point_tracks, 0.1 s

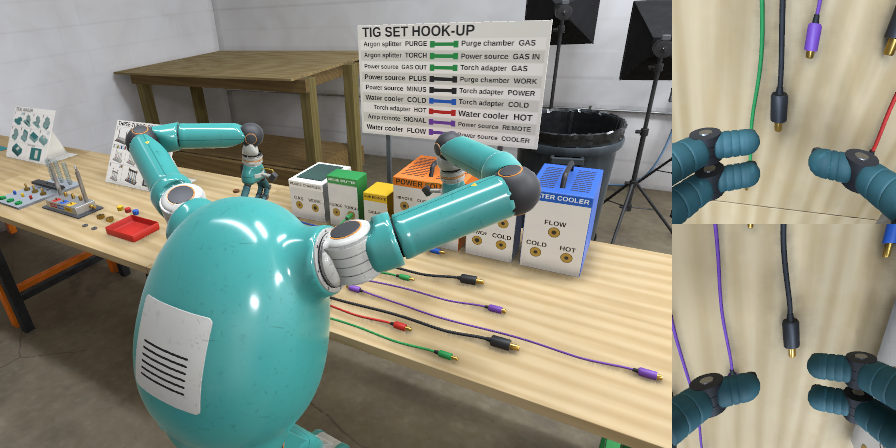R 320 21 1262, 18 90 40, 44 -44 79, 29, tips 0 -24 129, 12 22 131, -12 23 131. L -257 -57 1518, -4 86 50, -43 44 -79, 30, tips 0 24 130, 12 -23 130, -12 -23 130. Base. Camera 762, -7 -89 -44
0: (452.7, 188.7, 1.214)
1: (454.2, 235.2, 1.243)
2: (458.6, 226.7, 1.281)
3: (0.000, -0.024, 0.129)
4: (0.012, 0.022, 0.131)
5: (-0.012, 0.023, 0.131)
10: (252.0, 170.1, 1.458)
11: (249.3, 208.2, 1.499)
12: (258.3, 201.8, 1.538)
13: (0.000, 0.024, 0.130)
14: (0.012, -0.023, 0.130)
15: (-0.012, -0.023, 0.130)
base: (0.000, 0.000, 0.000)

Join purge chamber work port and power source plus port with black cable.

0: (453.1, 188.8, 1.221)
1: (454.6, 235.1, 1.249)
2: (458.9, 226.8, 1.288)
4: (0.012, 0.023, 0.131)
10: (253.4, 170.2, 1.466)
11: (250.5, 208.2, 1.505)
12: (259.4, 201.9, 1.545)
14: (0.012, -0.023, 0.131)
base: (0.002, 0.000, -0.001)
